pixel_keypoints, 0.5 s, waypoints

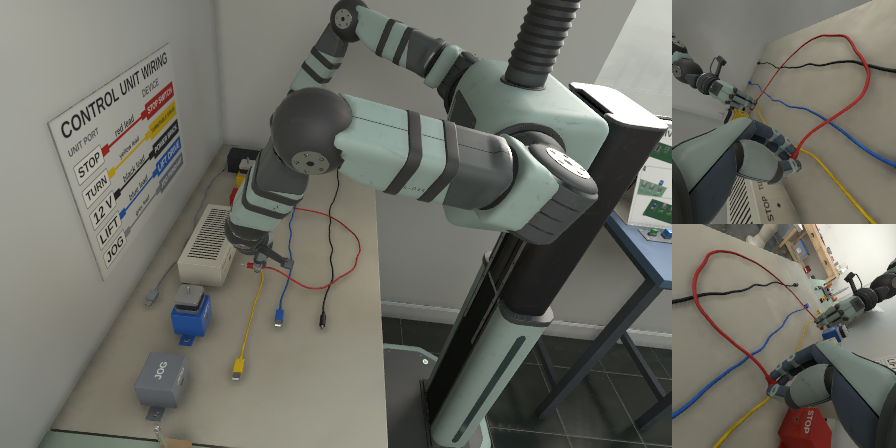R -156 -61 1058, -22 76 61, 6 64 -77, 5, tips 12 29 105, 20 46 106, 5 47 105, -8 35 50. L -166 89 854, -24 76 60, -18 58 -80, 6, tips 13 -31 105, 19 -49 105, 4 -49 106, -8 -36 47. Base. Camera 660, 11 -78 -61

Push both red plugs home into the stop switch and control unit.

R439412499432465496431471501t501511496i499494498m500495497r500500500 L420507496412574500415565494t502479491i499508497m500511495r500500500 B500500500
